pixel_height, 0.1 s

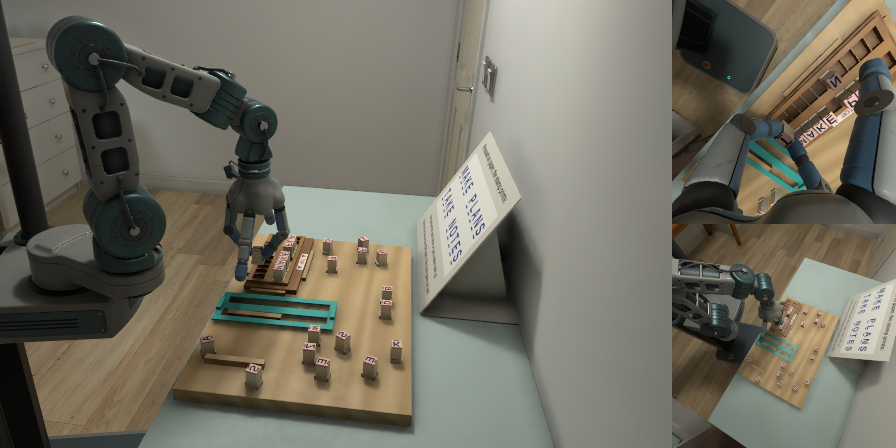R -138 529 974, 0 100 0, 99 0 -12, 17, tips 0 -17 157, 117 0 143, 0 18 157, -120 0 142. Base. Camera 635, 1 43 90, 100 -3 0

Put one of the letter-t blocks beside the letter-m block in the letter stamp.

R256254093500500500497t500501499i500500500m500498499r501500500
